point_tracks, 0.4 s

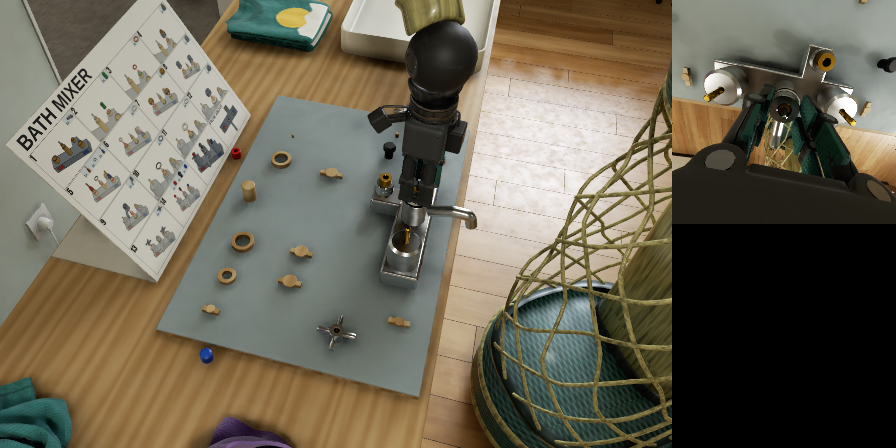R 130 -61 908, 0 63 78, 36 -73 59, 33. Camera 797, 0 -63 -78
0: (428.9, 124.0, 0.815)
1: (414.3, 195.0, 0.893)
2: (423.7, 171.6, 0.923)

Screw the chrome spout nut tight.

0: (428.5, 123.9, 0.814)
1: (412.6, 197.2, 0.889)
2: (424.1, 169.1, 0.926)
